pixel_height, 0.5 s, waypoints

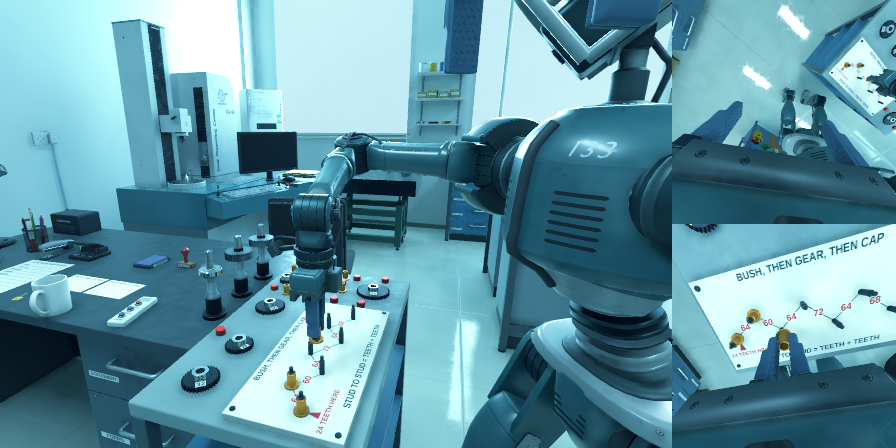R -36 344 580, 0 100 0, 30 0 95, 15. L 92 -46 203, 0 100 0, -15 0 99, 110. Base. Camera 445, 0 26 97, 100 0 0

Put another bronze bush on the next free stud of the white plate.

R321338084500500500485 L517032491 B500500500
